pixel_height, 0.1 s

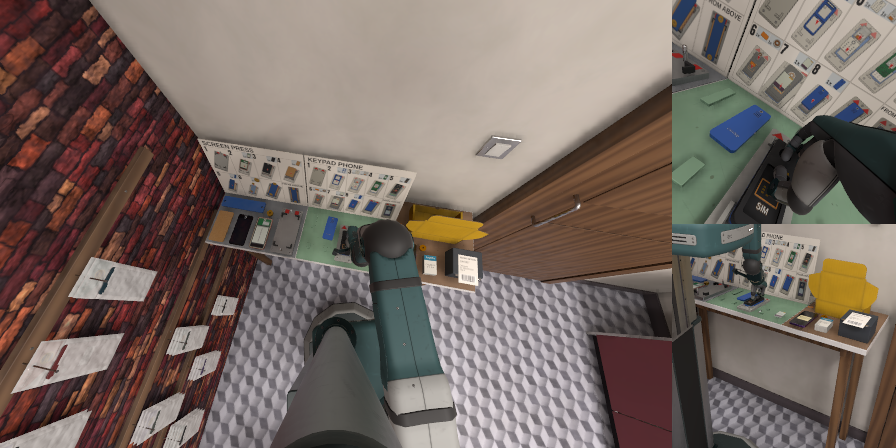R 50 968 303, -22 97 4, 18 0 98, 4, tips 18 33 107, 19 59 109, 6 45 62. Base. Head 85 69. Camera 988, 0 93 36, 100 0 0

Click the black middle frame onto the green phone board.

R346238017500500500496t501504498i501494497m500500500 B500500500 E499500
